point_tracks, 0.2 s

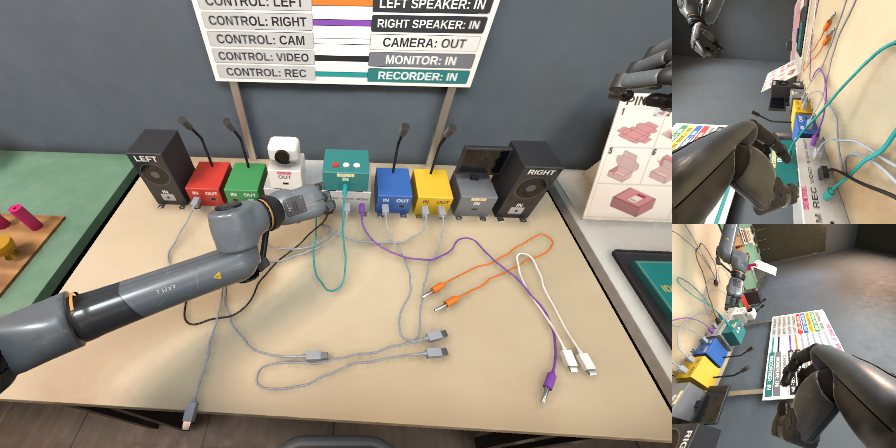R 407 -174 416, 5 -11 99, -91 -40 0, 8, tips 17 29 107, 25 64 108, 6 44 75, -13 41 66. L -45 -48 683, 12 -21 97, -95 25 17, 15, tips 16 -24 123, 25 -68 124, 6 -44 75, -13 -40 67. Base. Head 0 50. Camera 601, 0 -64 -77
0: (747.7, 58.1, 0.297)
1: (642.8, 99.6, 0.416)
2: (624.1, 91.3, 0.416)
3: (0.017, 0.029, 0.107)
4: (0.025, 0.064, 0.108)
5: (0.006, 0.044, 0.075)
6: (-0.013, 0.041, 0.066)
10: (303.5, 210.7, 0.566)
11: (307.6, 203.4, 0.686)
12: (322.5, 199.3, 0.680)
13: (0.016, -0.024, 0.123)
14: (0.025, -0.068, 0.124)
15: (0.006, -0.044, 0.075)
16: (-0.013, -0.040, 0.067)
base: (0.000, 0.000, 0.000)
head: (-0.001, 0.874)

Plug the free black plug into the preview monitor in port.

0: (748.1, 58.2, 0.296)
1: (643.1, 99.7, 0.416)
2: (624.1, 91.2, 0.416)
4: (0.025, 0.064, 0.109)
5: (0.006, 0.044, 0.074)
10: (319.6, 212.2, 0.594)
11: (317.9, 203.2, 0.712)
12: (332.2, 198.5, 0.707)
14: (0.026, -0.068, 0.124)
16: (-0.013, -0.041, 0.066)
